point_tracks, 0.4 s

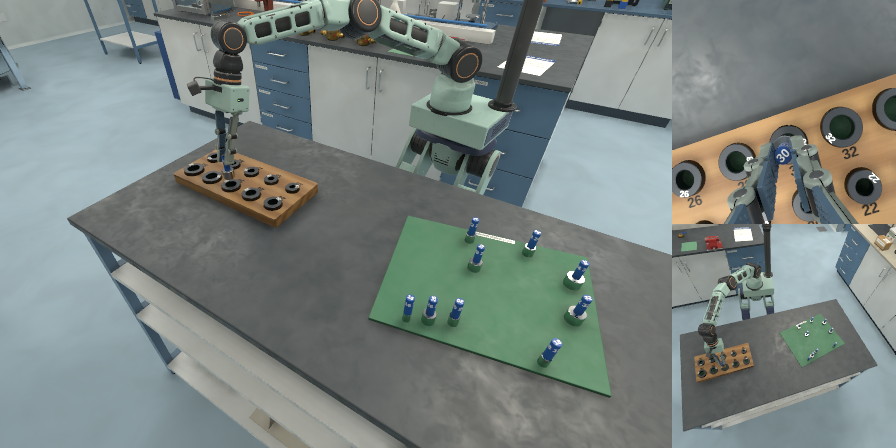R -289 -180 959, -16 87 46, -80 -39 46, 15. Base. Camera 617, -1 -76 -65
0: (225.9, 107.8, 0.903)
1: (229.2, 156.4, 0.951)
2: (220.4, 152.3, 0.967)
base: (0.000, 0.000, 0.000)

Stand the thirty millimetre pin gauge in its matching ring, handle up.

0: (226.5, 110.4, 0.908)
1: (227.7, 157.7, 0.959)
2: (222.7, 155.3, 0.968)
